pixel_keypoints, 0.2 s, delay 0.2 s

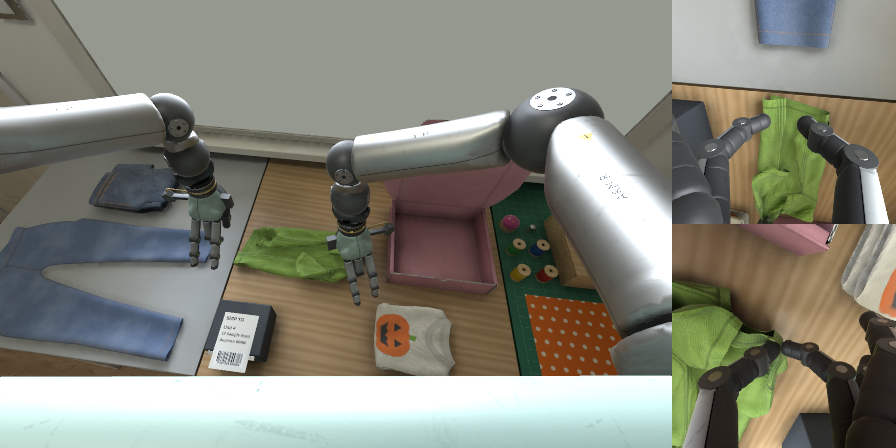R 44 109 742, 7 70 71, 30 66 -69, 0, tips 0 -13 143, 23 77 145, 0 4 143, -23 86 142. L -278 15 745, -2 61 80, 15 -79 60, 25, tips 0 22 145, 23 -103 129, 0 -21 146, -23 -101 130. Base. Head 0 57. Camera 748, 0 -54 -84

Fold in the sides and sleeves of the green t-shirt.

R521524535520565531522575532t500513494i500501500m500483491r500503497 L371459500390495503382521497t500500500i500500500m500501500r500499499 B500500500
